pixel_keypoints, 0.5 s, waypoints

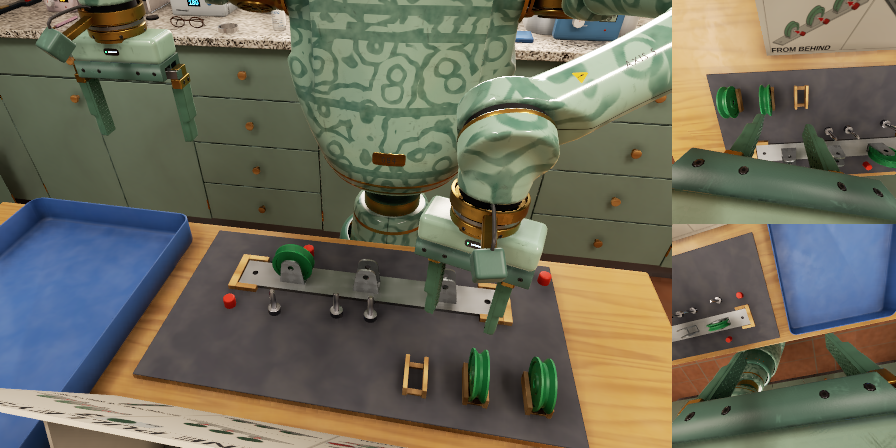R -249 -128 624, 2 78 62, -98 -10 16, 110. L 137 93 514, -2 81 58, -89 -28 36, 54. Base. Camera 522, -2 -78 -62

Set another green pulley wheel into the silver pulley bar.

R284215500 L672532485614655473685670500 B500500500
